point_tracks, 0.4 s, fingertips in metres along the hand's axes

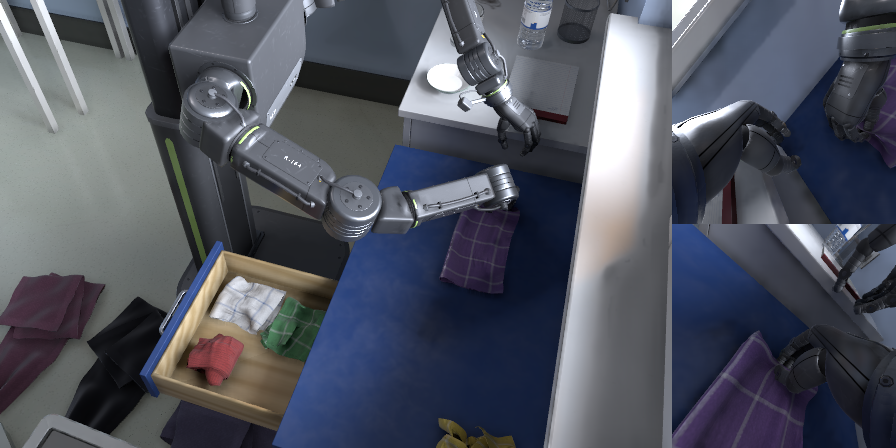R 337 -32 1441, 3 63 77, 42 -71 56, 1, tips 14 38 100, 18 50 103, 4 52 103, -11 53 102, -24 54 92. L 383 -164 1418, 12 68 73, -83 -34 45, 29, tips 13 -18 105, 18 -60 105, 3 -60 105, -11 -60 102, -23 -62 92. Base. Camera 1217, -3 -64 -77
0: (498.2, 169.9, 1.348)
1: (488.2, 211.5, 1.435)
2: (491.0, 204.8, 1.447)
3 thumb: (0.014, 0.038, 0.100)
4 index: (0.018, 0.050, 0.103)
5 middle: (0.004, 0.052, 0.103)
6 ring: (-0.011, 0.053, 0.102)
7 little: (-0.024, 0.054, 0.092)
10: (518.4, 101.3, 1.330)
11: (502.8, 143.3, 1.429)
12: (524.5, 149.9, 1.407)
13 thumb: (0.013, -0.018, 0.105)
14 index: (0.018, -0.060, 0.105)
15 middle: (0.003, -0.060, 0.105)
16 ring: (-0.011, -0.060, 0.102)
17 little: (-0.023, -0.062, 0.092)
base: (0.000, 0.000, 0.000)

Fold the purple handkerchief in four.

0: (497.2, 173.0, 1.346)
1: (487.2, 214.4, 1.433)
2: (489.8, 208.0, 1.445)
3 thumb: (0.014, 0.044, 0.098)
4 index: (0.017, 0.043, 0.102)
5 middle: (0.004, 0.048, 0.103)
6 ring: (-0.011, 0.047, 0.102)
7 little: (-0.024, 0.049, 0.092)
10: (518.4, 101.3, 1.330)
11: (502.8, 143.3, 1.429)
12: (524.6, 150.0, 1.407)
15 middle: (0.003, -0.061, 0.106)
16 ring: (-0.010, -0.060, 0.102)
17 little: (-0.023, -0.062, 0.091)
